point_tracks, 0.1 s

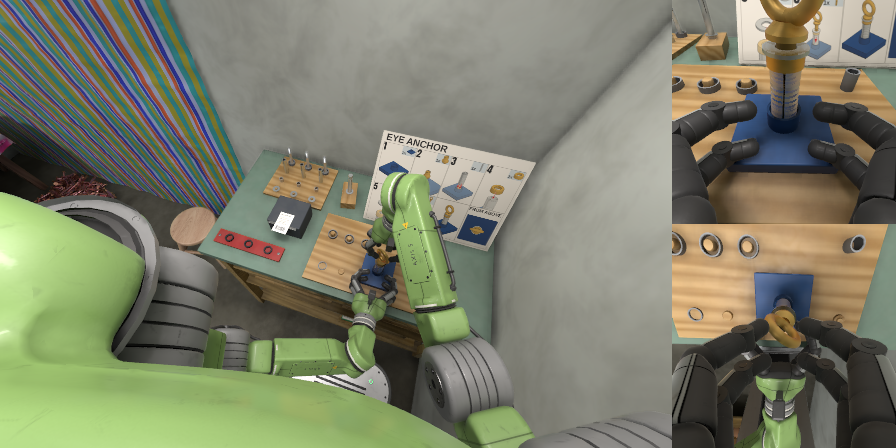R 133 73 717, 1 51 86, 97 21 -14, 25, tips 18 -20 147, 18 21 147, -18 20 147, -18 -20 147. L 125 160 821, 31 -64 70, 95 27 -16, 43, tips 18 30 131, 18 -29 130, -18 -29 130, -18 29 130. Base. Camera 839, 0 -51 -86
0: (392.0, 227.9, 0.614)
1: (376.1, 248.0, 0.720)
2: (392.5, 251.8, 0.714)
3: (0.018, -0.020, 0.147)
4: (0.018, 0.021, 0.147)
5: (-0.018, 0.020, 0.147)
6: (-0.018, -0.020, 0.147)
10: (366.9, 308.3, 0.737)
11: (385.5, 277.7, 0.816)
12: (365.7, 271.5, 0.826)
13: (0.018, 0.030, 0.131)
14: (0.018, -0.029, 0.130)
15: (-0.018, -0.029, 0.130)
16: (-0.018, 0.029, 0.130)
base: (0.000, 0.000, 0.000)

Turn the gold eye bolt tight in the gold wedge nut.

0: (391.5, 230.0, 0.621)
1: (375.9, 253.3, 0.722)
2: (391.4, 249.3, 0.728)
4: (0.018, 0.020, 0.147)
6: (-0.018, -0.021, 0.147)
10: (366.6, 308.5, 0.738)
11: (385.1, 277.9, 0.817)
12: (365.5, 271.8, 0.828)
13: (0.018, 0.029, 0.131)
15: (-0.018, -0.030, 0.131)
16: (-0.018, 0.031, 0.131)
